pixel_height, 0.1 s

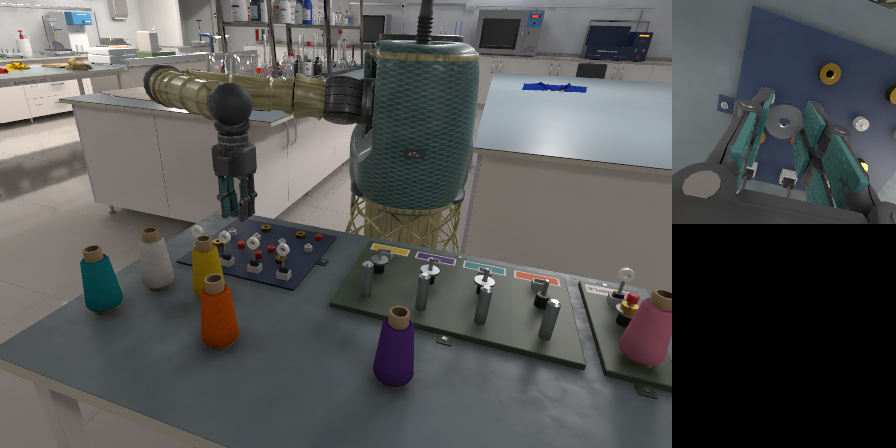R -212 379 867, 0 100 -1, 94 0 -35, 32. Camera 455, 1 43 90, 100 -3 0

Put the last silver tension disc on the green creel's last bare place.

R255204094500500500490
